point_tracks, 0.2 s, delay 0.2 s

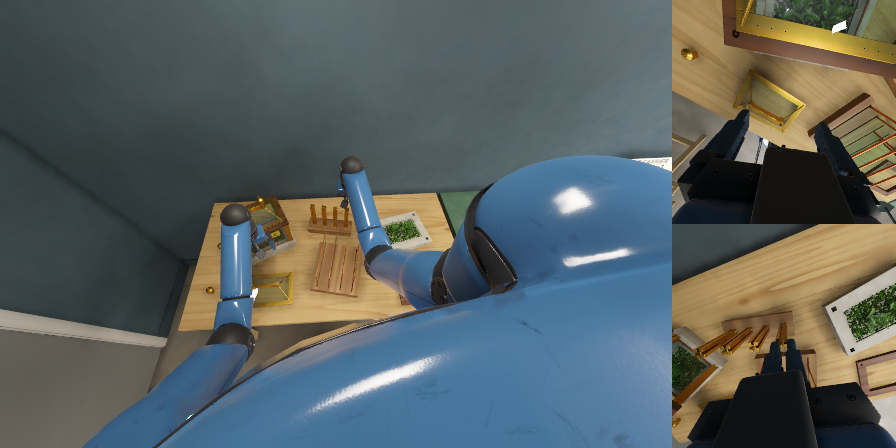R 53 -91 932, 1 40 92, 100 7 -4, 11. L -276 100 812, 0 54 84, 89 -39 25, 94. Base. Camera 957, 0 -54 -84
0: (349.2, 184.7, 0.822)
1: (344.2, 200.7, 0.932)
2: (351.6, 201.1, 0.931)
10: (247.3, 234.3, 0.711)
11: (273.3, 244.3, 0.827)
12: (242.5, 257.6, 0.798)
base: (0.000, 0.000, 0.000)

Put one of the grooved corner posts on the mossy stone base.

0: (347.5, 186.5, 0.831)
1: (339.7, 201.8, 0.942)
2: (352.9, 202.6, 0.940)
10: (247.3, 234.4, 0.711)
11: (273.3, 244.3, 0.827)
12: (242.5, 257.7, 0.798)
